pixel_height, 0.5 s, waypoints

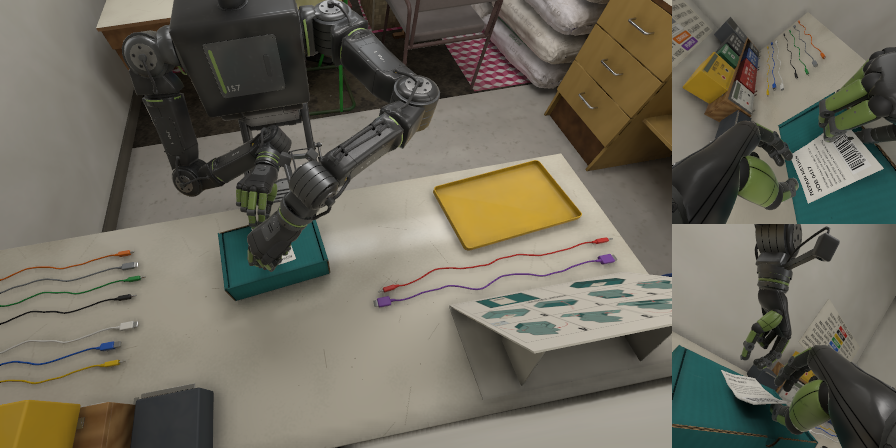R -203 643 399, -13 62 -77, -9 -78 -62, 20, tips 15 28 124, 23 63 125, 6 63 125, -10 41 66, -21 40 59. L -161 633 315, -1 100 0, 91 1 42, 23, tips 15 -28 124, 23 -66 125, 6 -66 125, -10 -40 66, -21 -39 59. Base. Camera 755, -4 85 52, 100 5 0

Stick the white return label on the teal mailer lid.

R261225110500502500499t500500501i500500500m500500500r500500500l500500499 L275259084500500500501t500500501i500500500m500499501r500500500l500500500
